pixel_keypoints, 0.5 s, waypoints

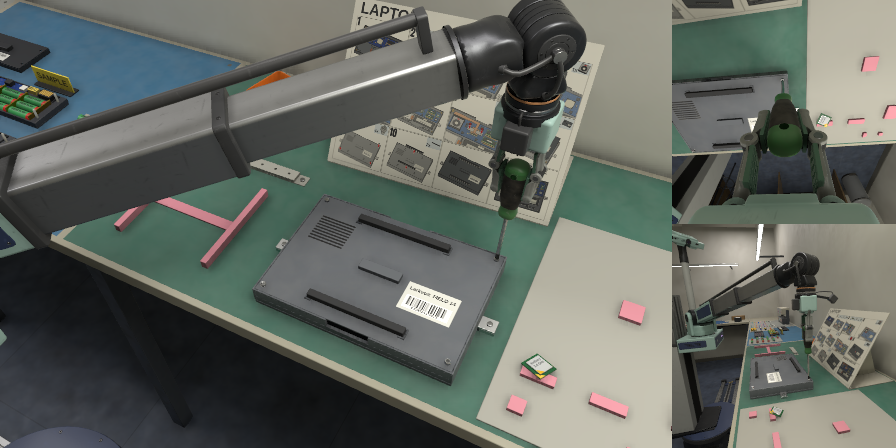R 243 -55 869, 6 67 74, 86 35 -38, 31. Base. Camera 820, -6 -67 -74

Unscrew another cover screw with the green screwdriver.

R691333505668449483685425527 B500500500
